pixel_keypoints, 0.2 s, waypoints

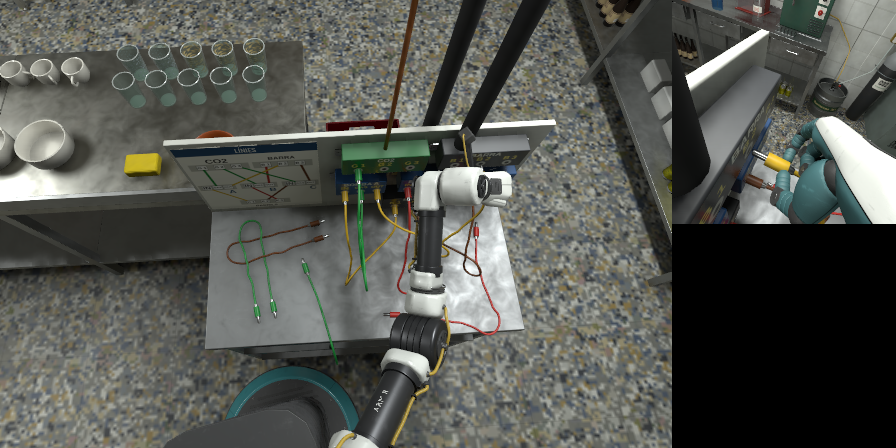R 343 -94 977, -1 -2 100, 100 -4 1, 1, tips 18 37 105, 19 61 107, 6 45 62, -10 43 56, -22 42 51. Base. Camera 2003, -1 -36 -93

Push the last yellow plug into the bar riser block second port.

R663431498639438498645438498t503520487i503479487m500500500r500499500l500500500
